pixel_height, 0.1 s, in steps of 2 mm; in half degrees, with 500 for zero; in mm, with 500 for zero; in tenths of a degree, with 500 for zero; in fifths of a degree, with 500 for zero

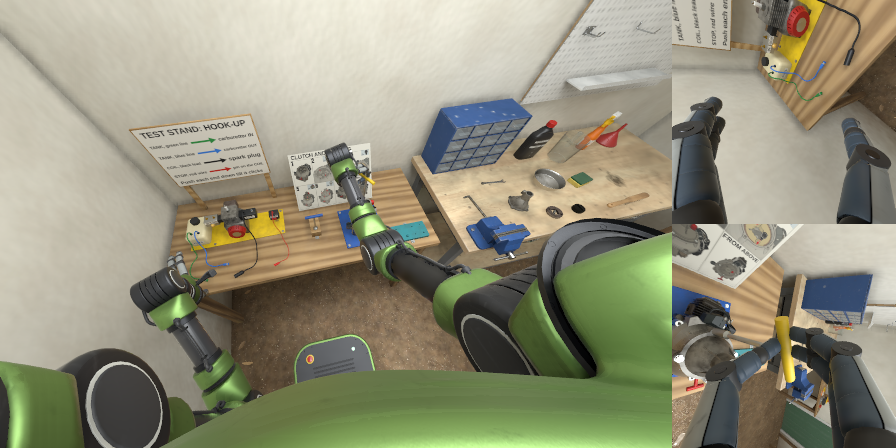R 116 692 661, 63 58 52, 44 -82 38, 7, tips 0 -11 144, 12 13 146, -12 13 146. L -457 686 235, -46 65 61, 39 76 -51, 126, tips 0 75 145, 12 -74 147, -12 -74 147. Base. Head -12 58. Camera 1834, 0 85 53, 100 0 0

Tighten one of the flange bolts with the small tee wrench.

R363176570500548500493t500523488i500478489m500479490 L190274574 B500500500
